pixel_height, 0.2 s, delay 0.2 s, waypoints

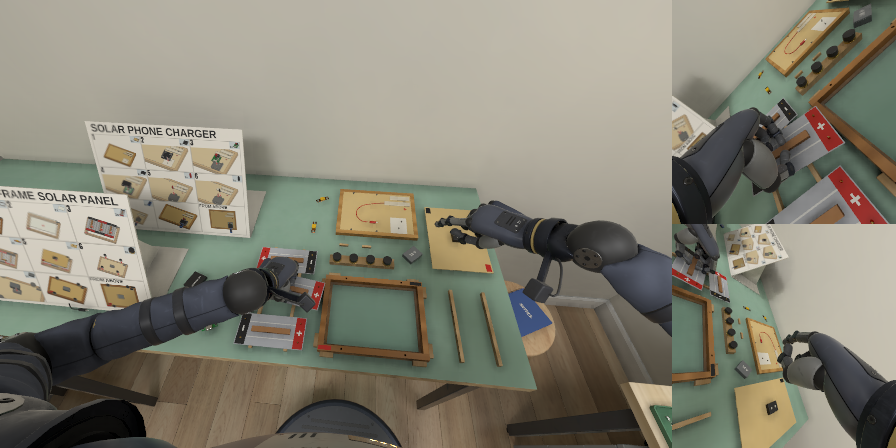R 273 487 342, -5 94 34, -71 -27 65, 0, tips 32 78 94, 29 109 121, 5 40 64, -10 37 59, -22 38 54. L -113 638 301, 0 100 0, -25 0 -97, 2, tips 18 -34 106, 18 -57 108, 6 -45 63, -10 -43 56, -22 -42 51. Base. Camera 677, 0 79 62, 100 0 0

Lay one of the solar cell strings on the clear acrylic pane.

R465239190t500500500i499500500m500500500r500500500l500500500 L301290039500518499498t501496498i501505498m500501500r500500500l501501500 B500500500
